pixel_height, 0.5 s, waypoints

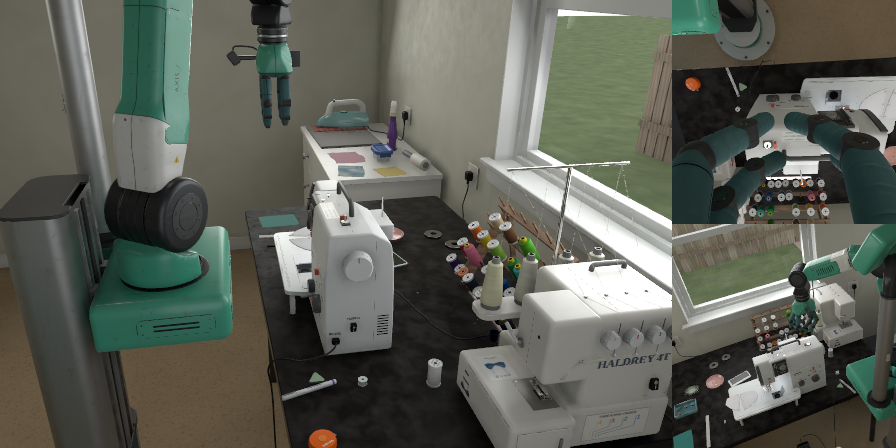R -123 261 1154, 0 100 0, -19 0 98, 7, tips 18 -15 147, 18 8 146, -18 49 147, -18 -6 146. Camera 795, 0 40 92, 100 0 0

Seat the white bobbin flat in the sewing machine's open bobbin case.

R280129515498502503498t500500500i500498499m500499500r500511491
